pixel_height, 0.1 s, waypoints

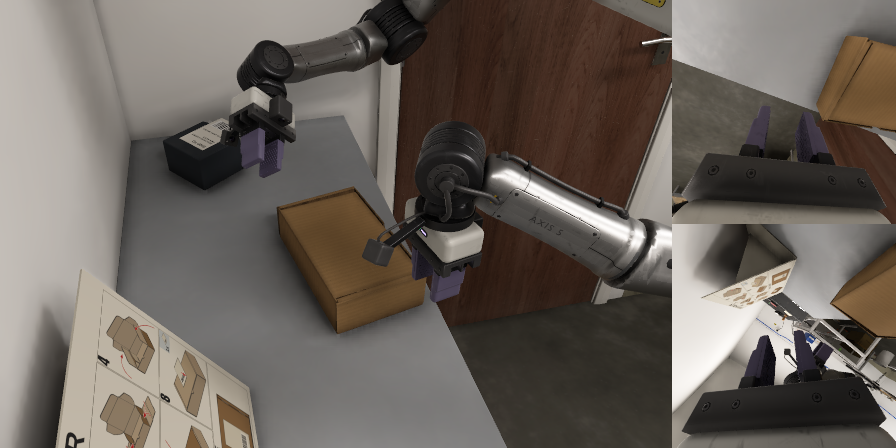R -118 473 746, 2 44 -90, 61 71 36, 26. L 120 524 544, -1 100 -1, -42 1 91, 34. Base. Camera 686, -1 62 78, 100 1 0

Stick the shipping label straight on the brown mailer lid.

R247144224477515518500 L435277162500500500500 B500500500
